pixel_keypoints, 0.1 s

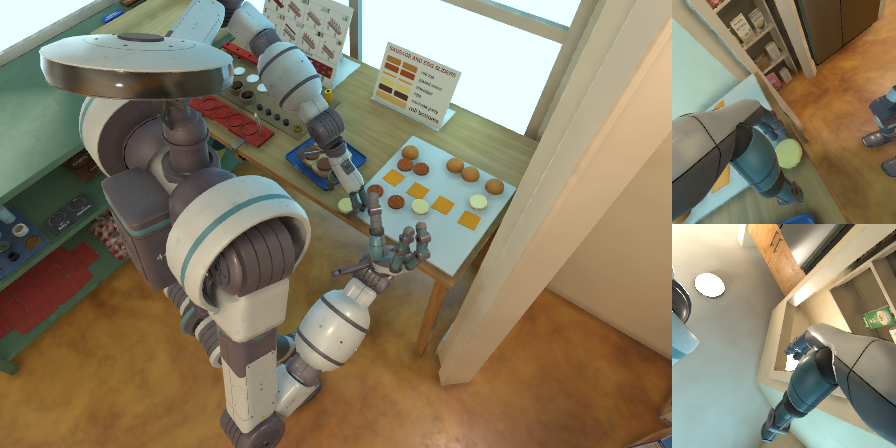R 105 -15 831, -7 -85 -53, 42 45 -79, 119, tips 21 -14 152, 30 130 154, 6 130 154. L 26 -82 1388, -6 46 88, -72 -63 28, 95, tips 21 0 153, 34 -115 155, 9 -116 155. Base. Camera 1998, -5 -55 -83

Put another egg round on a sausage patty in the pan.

R556563500t500500500i500500500m500500500 L511428501499443504519479498t500496500i500505500m500505500 B500500500
